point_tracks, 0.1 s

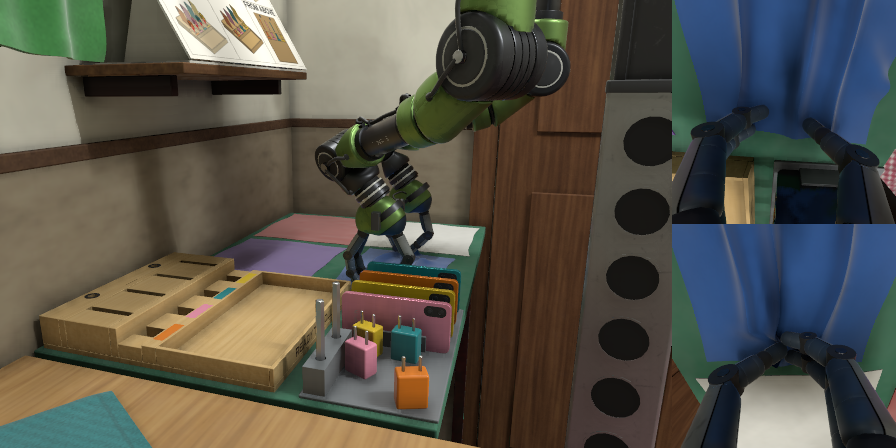R 157 56 1122, 1 97 25, -95 -7 31, 0, tips 0 -5 141, 12 5 144, -12 7 145. L 81 100 950, 1 97 24, 95 7 -31, 44, tips 0 29 146, 12 -25 147, -12 -39 146. Base. Camera 350, -1 -97 -25
0: (409.0, 194.6, 1.092)
1: (411.9, 249.4, 1.119)
2: (402.8, 248.5, 1.125)
3: (0.000, -0.005, 0.141)
4: (0.012, 0.005, 0.144)
5: (-0.012, 0.007, 0.145)
10: (379.6, 213.7, 0.921)
11: (396.3, 279.1, 0.940)
12: (362.1, 275.7, 0.960)
13: (0.000, 0.029, 0.146)
14: (0.012, -0.025, 0.147)
15: (-0.012, -0.039, 0.146)
base: (0.000, 0.000, 0.000)

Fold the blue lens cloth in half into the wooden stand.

0: (408.8, 195.6, 1.093)
1: (411.8, 250.4, 1.120)
2: (402.7, 249.5, 1.126)
3: (0.000, 0.011, 0.132)
4: (0.012, -0.008, 0.137)
5: (-0.012, -0.009, 0.137)
10: (379.5, 214.3, 0.921)
11: (395.3, 279.7, 0.941)
12: (362.5, 276.3, 0.960)
13: (0.000, 0.029, 0.145)
14: (0.012, -0.020, 0.147)
